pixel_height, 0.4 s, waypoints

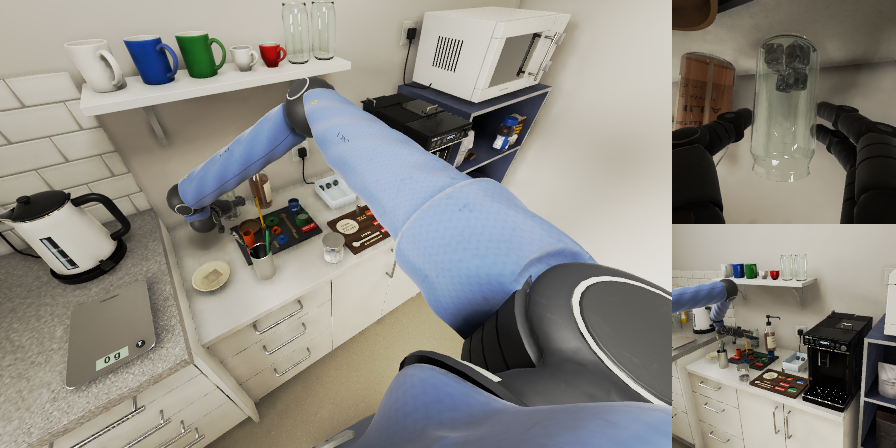R -431 651 810, -14 42 89, -99 1 -16, 72, tips 0 -48 177, 15 47 178, -15 46 178. Base. Head -34 44. Camera 744, 0 69 72, 100 0 0

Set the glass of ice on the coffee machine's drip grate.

R225199093500500500482t500525495i500480497m500481497 B500500500 E500500
